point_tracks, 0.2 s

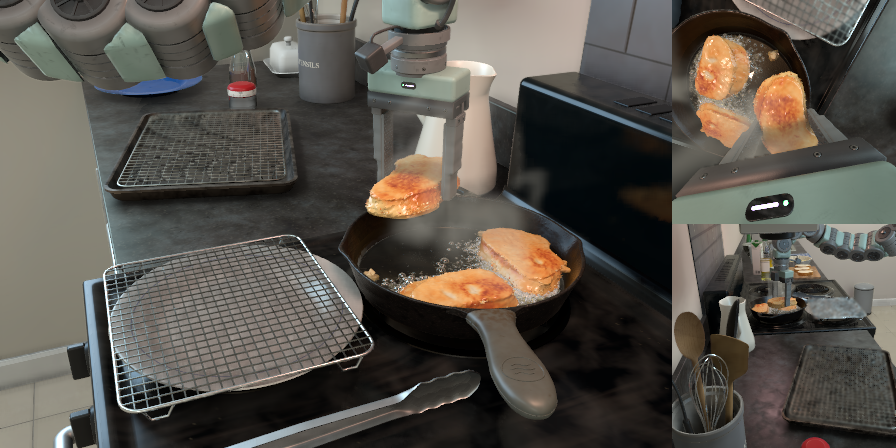R 101 -54 802, 4 88 47, -84 -23 50, 77. Base. Camera 431, -1 -89 -45
0: (417.0, 87.2, 0.746)
1: (451.1, 188.2, 0.778)
2: (381.6, 173.3, 0.827)
base: (0.000, 0.000, 0.000)

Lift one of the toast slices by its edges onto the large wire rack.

0: (379.8, 80.0, 0.779)
1: (419.5, 173.2, 0.817)
2: (352.4, 164.0, 0.861)
